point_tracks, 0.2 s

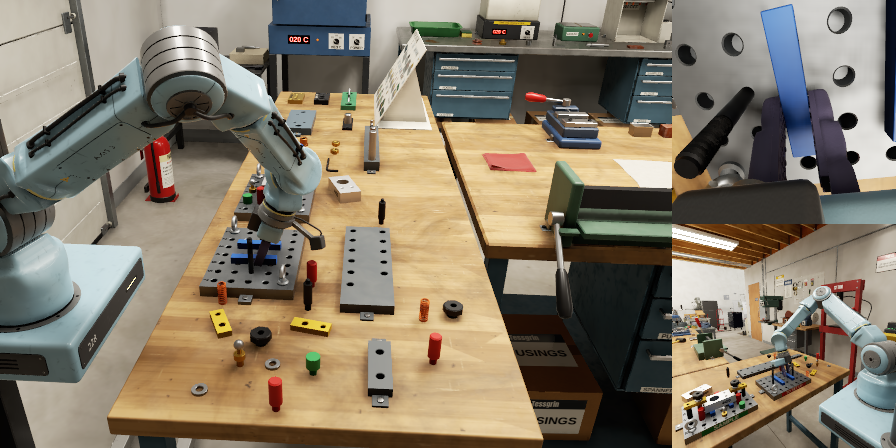R -145 65 1129, -36 83 43, 5 -44 89, 15. Base. Camera 600, 2 -89 -45
0: (279.2, 204.3, 1.077)
1: (257.6, 261.6, 1.113)
2: (260.6, 252.4, 1.145)
base: (0.000, 0.000, 0.000)

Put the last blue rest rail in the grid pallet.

0: (279.3, 206.3, 1.079)
1: (258.4, 261.4, 1.122)
2: (260.1, 256.2, 1.139)
